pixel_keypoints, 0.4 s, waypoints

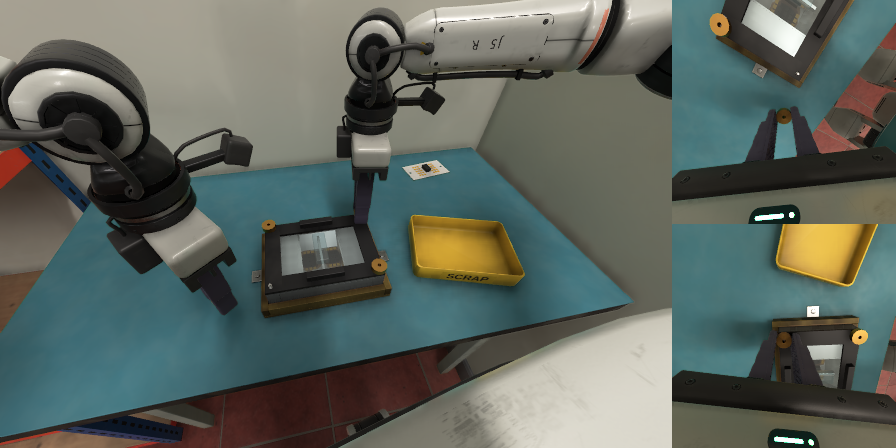R 46 -25 477, 0 68 73, 0 73 -68, 24. L -161 100 353, 0 69 73, 76 48 -45, 23. Base. Camera 406, 0 -68 -73

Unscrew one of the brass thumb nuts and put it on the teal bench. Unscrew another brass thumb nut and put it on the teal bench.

R529394500516473485531484517 L359572639393649609387622604 B501500500
